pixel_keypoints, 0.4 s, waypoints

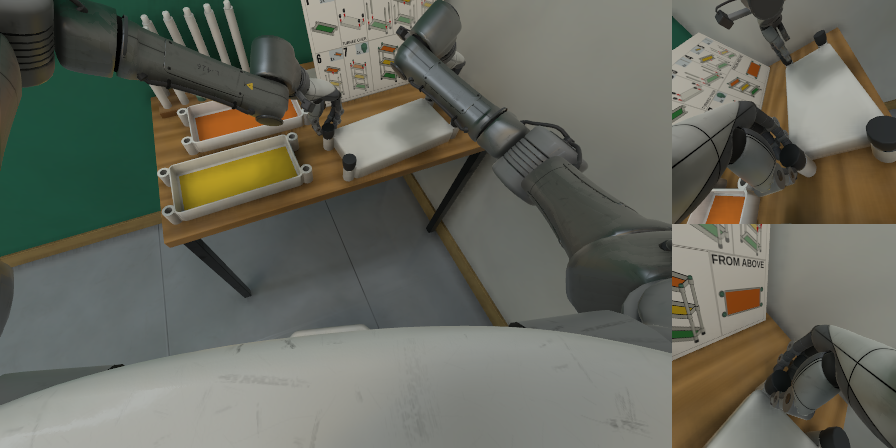R 273 -370 794, 0 47 88, 76 -58 31, 24, tips 15 30 134, 28 71 136, 7 70 135, -11 47 60. L -27 -249 728, 0 48 88, -71 62 -34, 21, tips 15 -31 133, 26 -73 135, 7 -65 133, -11 -46 60. Base. Head -6 61. Camera 588, 0 -48 -88

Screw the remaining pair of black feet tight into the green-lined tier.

R611237502592305505599298499t504531488i495481494m499487495r500500500 L488290502486356507492351496t499471490i497523493m500505500r500501501 B500500500
